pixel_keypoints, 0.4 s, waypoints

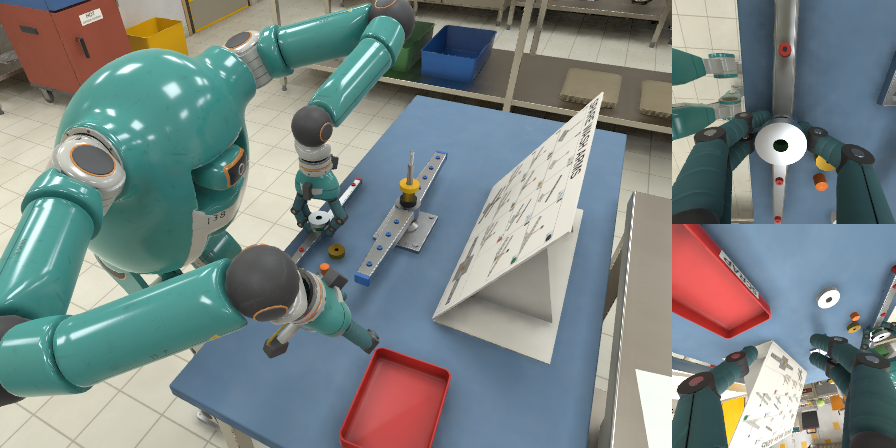R 22 132 661, 40 32 86, -65 -56 51, 57, tips 0 -38 145, 12 36 146, -12 36 146. L -31 7 976, 5 76 65, 88 27 -38, 26, tips 0 21 144, 12 -22 146, -12 -21 145. Base. Camera 663, -4 -75 -66

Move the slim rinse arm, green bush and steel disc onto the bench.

R477616500534669498496611502t500500500i500500500m500500500 L480434502491508504478502499t500484494i500513496m500511496
